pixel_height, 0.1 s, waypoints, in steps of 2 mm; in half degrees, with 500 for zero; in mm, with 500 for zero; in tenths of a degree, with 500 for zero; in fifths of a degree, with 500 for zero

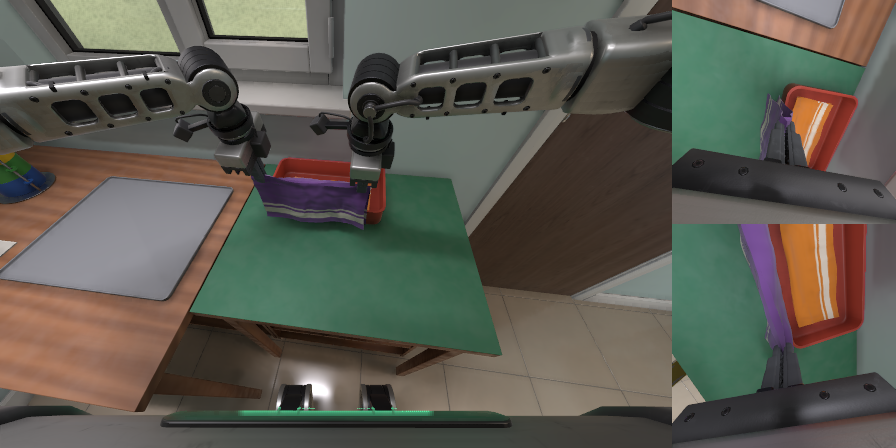R 55 320 359, 3 97 23, 13 -23 96, 2. L -167 320 391, 3 97 23, 14 -23 96, 2. Base. Head 0 51. Camera 1301, 0 78 62, 100 0 0

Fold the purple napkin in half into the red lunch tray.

R366174496497500500498 L265164496498499500498 B500500500 E501500
